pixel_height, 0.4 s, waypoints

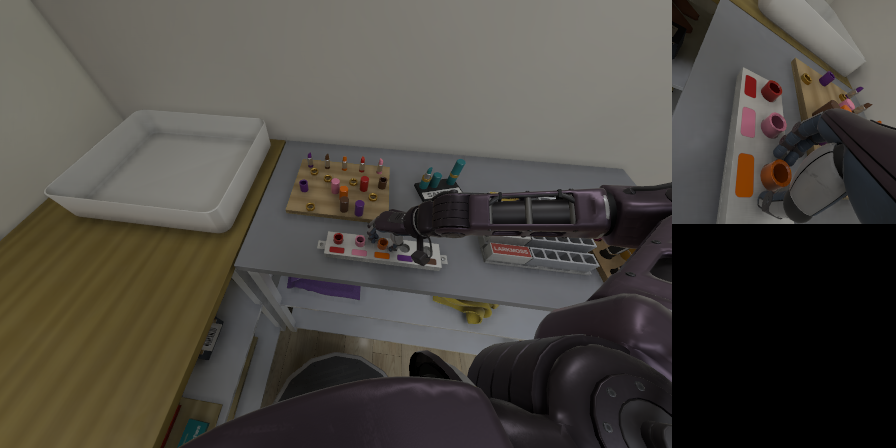R 112 493 296, 0 100 2, -79 -1 61, 34, tips 13 16 104, 20 62 105, 5 62 105, -9 35 50, -19 34 45. Head -14 54. Camera 524, 0 81 58, 100 0 0

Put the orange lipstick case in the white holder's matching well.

R382238045500500500503t500499500i500501500m501500500r500498505l500499504
